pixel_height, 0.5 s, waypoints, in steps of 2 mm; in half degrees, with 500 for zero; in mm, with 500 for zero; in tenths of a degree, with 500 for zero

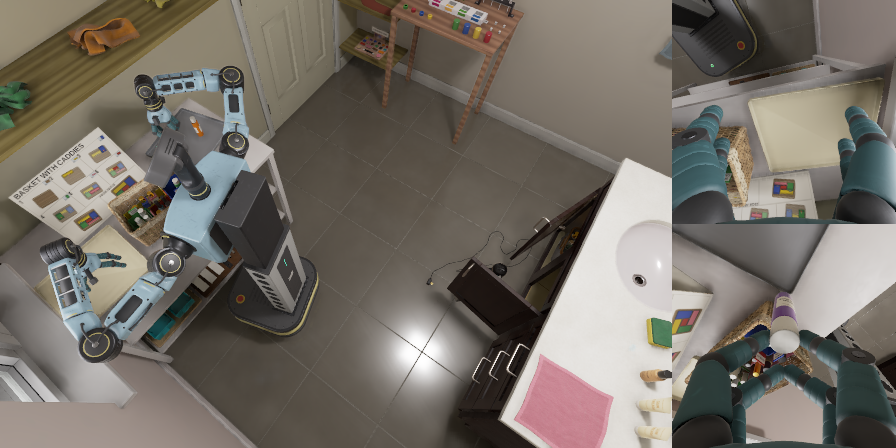R -715 1158 990, 1 99 -17, 100 1 9, 21, tips 18 -18 130, 19 19 131, -19 6 126, -19 -6 126. L -844 1188 413, -3 100 4, -76 0 -66, 112, tips 19 66 131, 19 -66 131, -19 -66 131, -19 66 131. Base. Camera 2210, -3 90 44, 100 3 0

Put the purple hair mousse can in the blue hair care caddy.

R154160515499442499486t500511496i500480492m500495498r500505498 L102272511500500500500i500500500m500500500r500500500 B500500500
